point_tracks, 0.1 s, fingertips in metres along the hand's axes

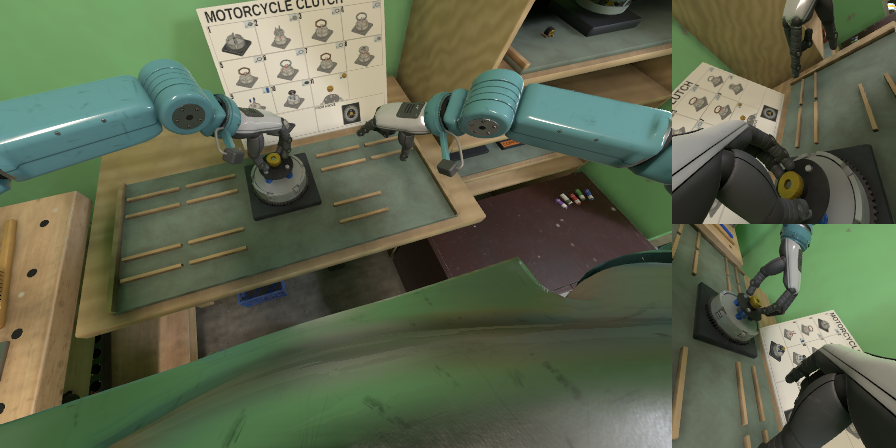R 99 -171 546, -10 17 98, -87 -49 0, 64, tips 15 -7 124, 15 100 125, 7 44 74. L -133 -139 541, -1 46 89, -61 70 -37, 34, tips 15 -22 124, 24 -71 125, 6 -71 125. Base. Camera 531, 0 -46 -89
0: (400.7, 108.8, 0.428)
1: (398.1, 152.6, 0.546)
2: (364.1, 133.4, 0.545)
3 thumb: (0.015, -0.007, 0.124)
4 index: (0.015, 0.100, 0.125)
5 middle: (0.007, 0.044, 0.074)
10: (257.3, 108.8, 0.434)
11: (263.1, 165.3, 0.531)
12: (281.0, 149.8, 0.551)
13 thumb: (0.015, -0.022, 0.124)
14 index: (0.024, -0.071, 0.125)
15 middle: (0.006, -0.071, 0.125)
base: (0.000, 0.000, 0.000)

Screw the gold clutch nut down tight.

0: (400.6, 109.1, 0.428)
1: (398.1, 152.9, 0.546)
2: (364.0, 133.6, 0.546)
4 index: (0.015, 0.100, 0.126)
5 middle: (0.007, 0.043, 0.073)
10: (257.5, 108.1, 0.435)
11: (267.5, 166.4, 0.530)
12: (277.1, 147.8, 0.554)
13 thumb: (0.015, -0.023, 0.124)
15 middle: (0.006, -0.071, 0.126)
